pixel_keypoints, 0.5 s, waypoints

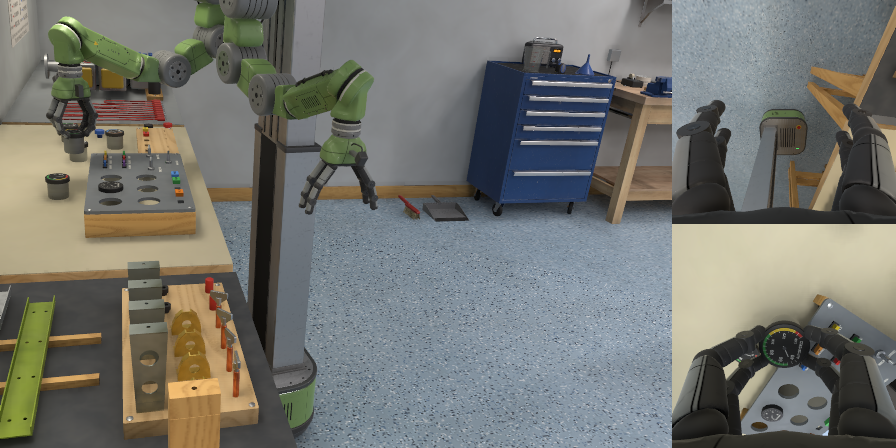R -712 -251 1785, -10 92 38, 67 -22 71, 39, tips 20 -26 145, 18 29 146, -18 27 146, -18 -26 146. L 6 -44 1397, -9 92 37, -91 7 -40, 126, tips 18 74 147, 18 -74 147, -18 -74 147, -18 74 147. Base. Camera 647, 9 -92 -37

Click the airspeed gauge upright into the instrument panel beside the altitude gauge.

R256319410249391416268389408t498538481i501446467m501448468r501551468 L507386500470471500532465500 B500500500
